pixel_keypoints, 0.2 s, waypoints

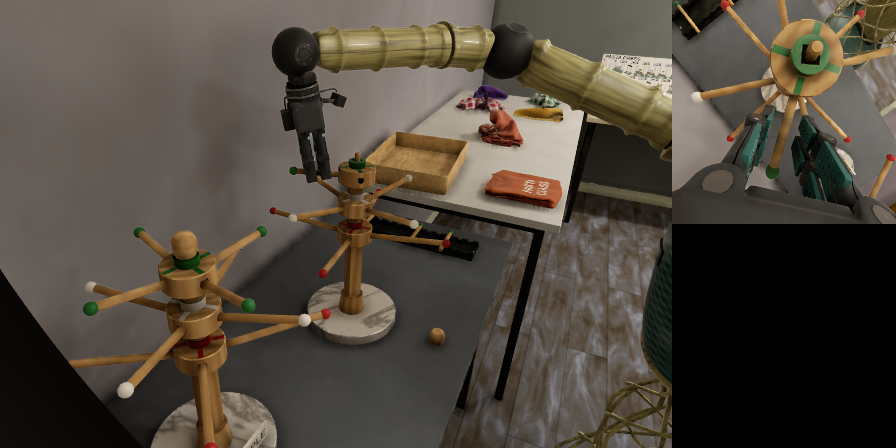R -40 -115 986, 15 86 50, 17 47 -86, 33. Camera 756, 2 -88 -47

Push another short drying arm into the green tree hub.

R470322496478400496482415495
